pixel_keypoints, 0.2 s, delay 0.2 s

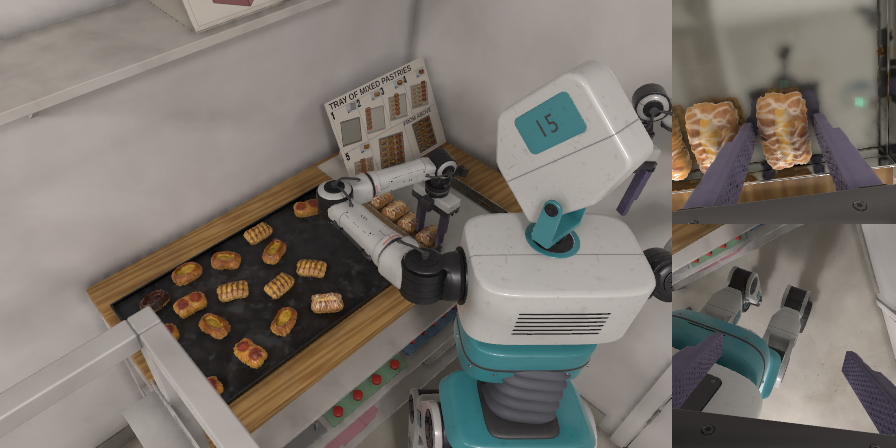R 583 -35 1248, -13 79 60, 97 0 22, 128. L 268 27 1594, 0 69 72, 66 54 -52, 63. Base. Camera 1183, 0 -70 -72

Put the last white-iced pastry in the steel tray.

L593452473600511474578487476 B500500500
